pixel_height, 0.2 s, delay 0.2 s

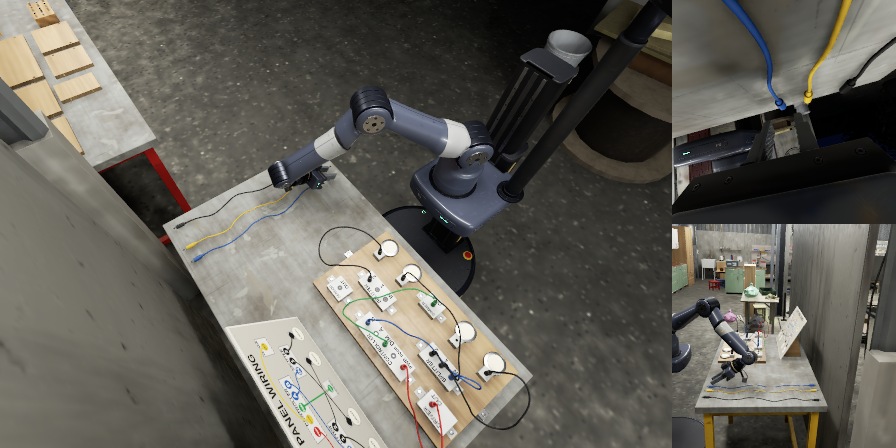R 1 967 764, 65 57 50, -62 0 79, 31. Base. Camera 1008, 2 87 50, 100 -3 0

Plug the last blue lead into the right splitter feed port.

R329173029501499501492 B500500500
